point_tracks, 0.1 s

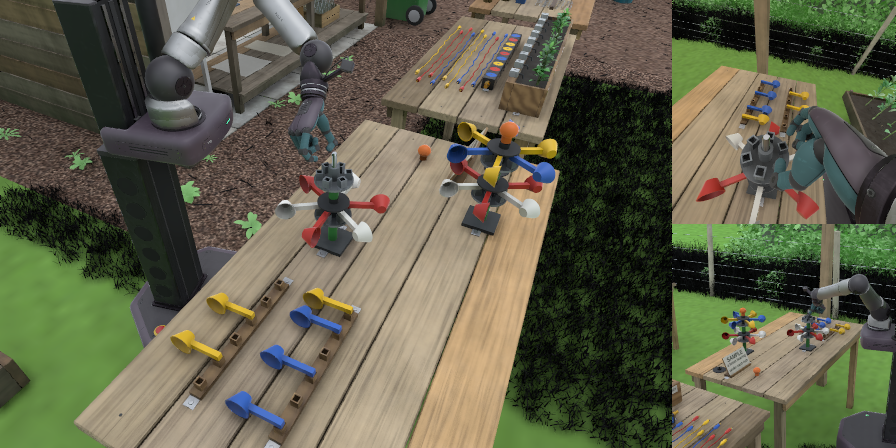R -28 -151 1040, 35 86 36, -58 50 -64, 25, tips 16 19 107, 16 75 107, 7 43 74, -10 40 66, -22 39 59. Base. Camera 827, 2 -75 -66
0: (303.2, 107.5, 0.996)
1: (328.5, 153.4, 1.054)
2: (316.8, 161.4, 1.026)
3: (0.016, 0.019, 0.107)
4: (0.016, 0.075, 0.107)
5: (0.007, 0.043, 0.074)
6: (-0.010, 0.040, 0.066)
7: (-0.022, 0.039, 0.059)
base: (0.000, 0.000, 0.000)

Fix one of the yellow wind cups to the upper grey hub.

0: (302.8, 106.6, 0.995)
1: (327.8, 152.7, 1.054)
2: (316.2, 160.6, 1.025)
